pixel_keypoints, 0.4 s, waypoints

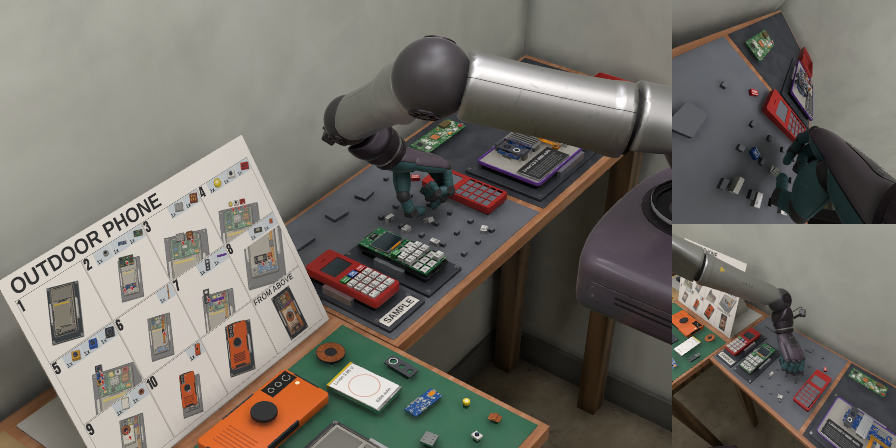R 154 -16 1827, 27 91 31, 77 -40 50, 5, tips 18 32 106, 18 61 108, 7 43 74, -10 40 66, -21 39 60. Base. Camera 1071, -2 -81 -58

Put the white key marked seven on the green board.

R574393506585499505598489506t500500500i500500501m500500500r500500499l500500500 B500500500
